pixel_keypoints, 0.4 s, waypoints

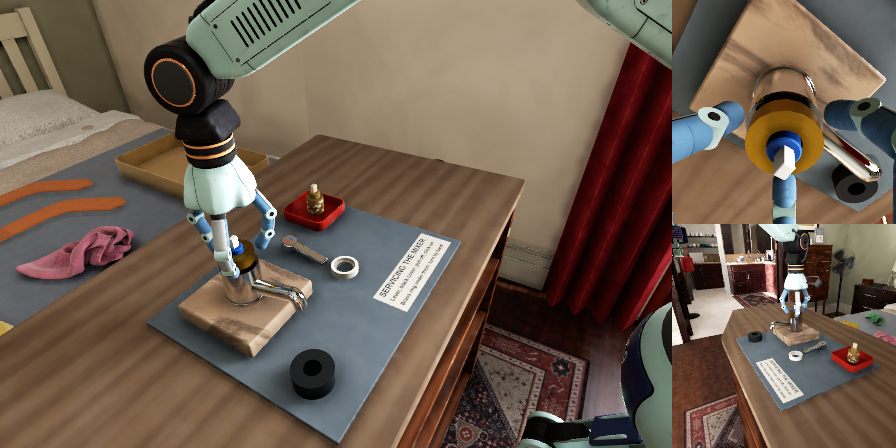R -146 39 585, 4 81 58, 90 22 -38, 61, tips 0 -38 146, 34 19 146, -33 20 147. Base. Camera 487, -4 -81 -58

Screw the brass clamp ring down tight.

R382431500382529498417548502t500507500i494497500m507496500 B500500500
